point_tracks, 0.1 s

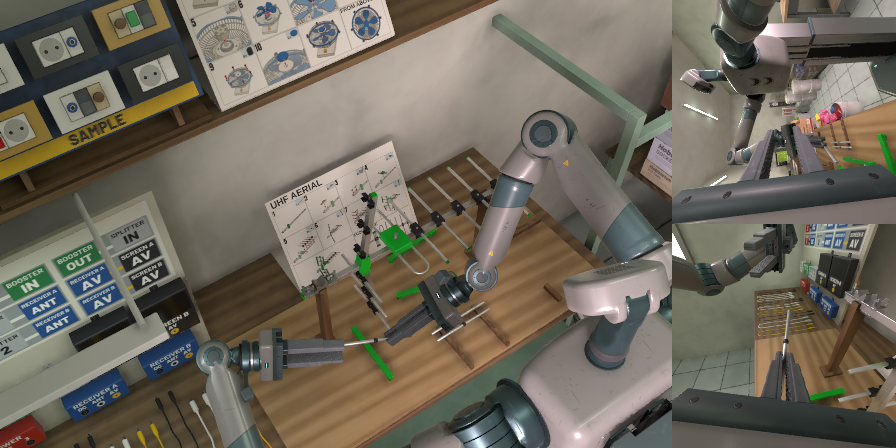R 131 266 1631, -76 60 23, -27 -62 74, 7. L 4 270 1474, 99 -4 12, -6 70 72, 34. Base. Camera 1666, -6 -64 -77
0: (431.4, 307.1, 1.604)
1: (392.6, 340.6, 1.622)
2: (388.8, 332.2, 1.641)
10: (280.2, 353.6, 1.459)
11: (336.0, 357.3, 1.493)
12: (337.7, 342.8, 1.454)
base: (0.000, 0.000, 0.000)

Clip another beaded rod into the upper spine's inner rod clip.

0: (415.1, 303.9, 1.577)
1: (371.4, 330.6, 1.604)
2: (370.4, 324.4, 1.620)
10: (280.3, 353.4, 1.459)
11: (336.1, 357.1, 1.493)
12: (337.8, 342.6, 1.454)
